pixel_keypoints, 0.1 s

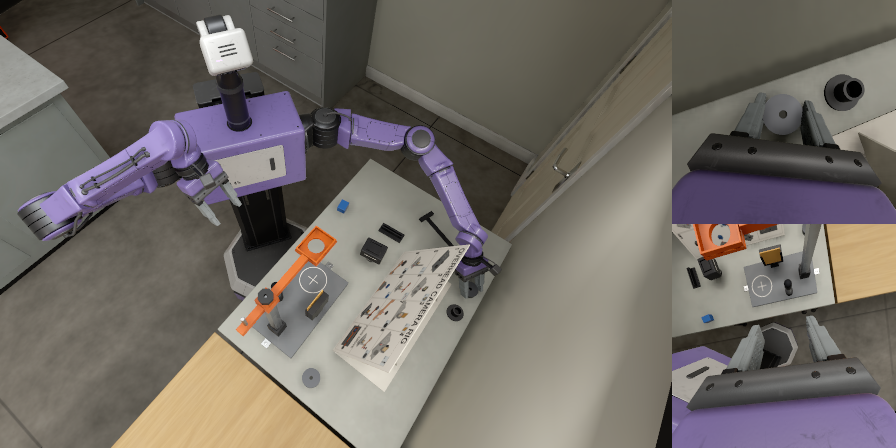R -273 -33 890, 31 68 66, -62 68 -40, 60. L 454 221 1212, 19 86 48, -91 33 -24, 50. Base. Camera 1166, 5 -47 -88

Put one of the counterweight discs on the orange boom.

R361422500 L639546471631596473646586472 B500500500
